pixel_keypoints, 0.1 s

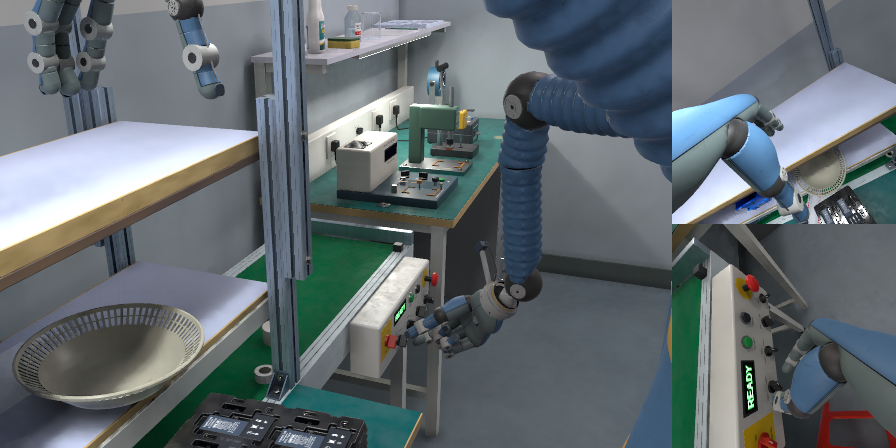R 202 274 1682, -90 40 17, 34 40 85, 25, tips 26 41 198, 27 114 200, 11 70 119, -18 65 106. L -226 -171 797, 2 94 35, 92 12 -37, 154, tips 26 17 196, 37 -167 198, 7 -168 200, -22 -169 194. Camera 1509, -2 -94 -35

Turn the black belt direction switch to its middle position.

R619642502571667504576672501t500503500i500496500m500500500r500500500 L293128500369284500248276500
